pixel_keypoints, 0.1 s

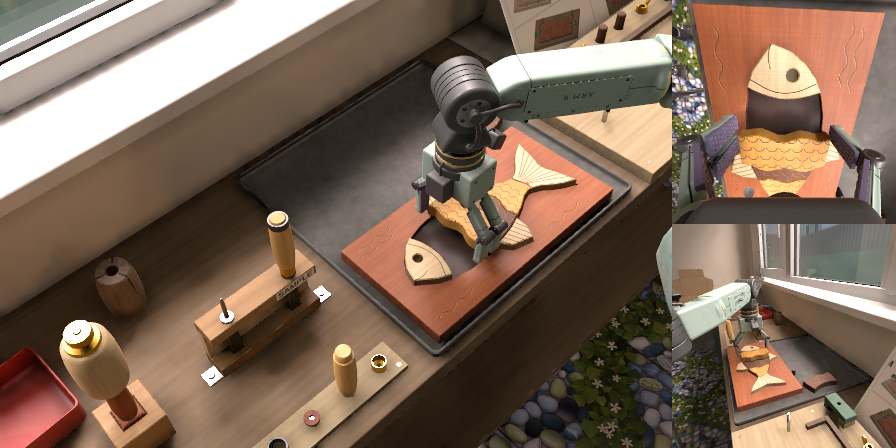R 168 6 1056, 7 65 76, -68 -53 51, 107. Base. Camera 876, -7 -64 -76

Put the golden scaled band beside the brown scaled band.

R620421504648543505584476502 B500500500
